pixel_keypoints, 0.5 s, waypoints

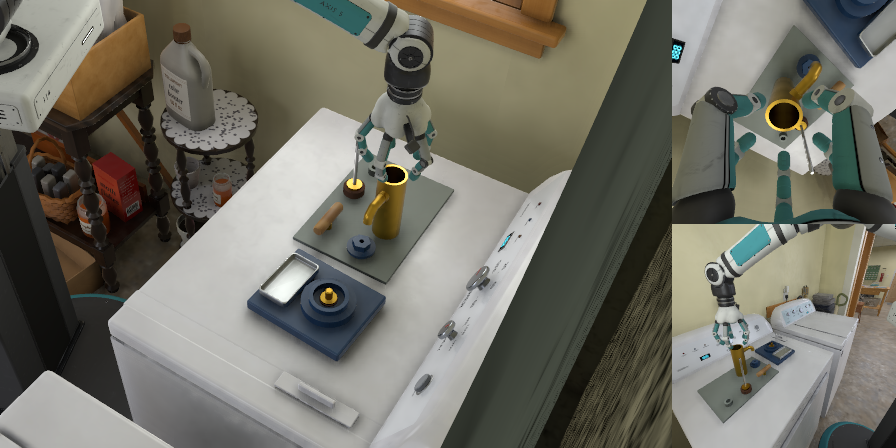R 108 -118 1473, -5 68 73, -68 -56 47, 78, tips 0 -47 147, 45 -15 147, 28 38 147, -28 38 147, -44 -14 147. Base. Camera 1190, 5 -68 -73

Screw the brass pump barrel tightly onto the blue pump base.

R564336508574431509540393506t500506500i495502500m497496500r503496500l505502500 B500500500
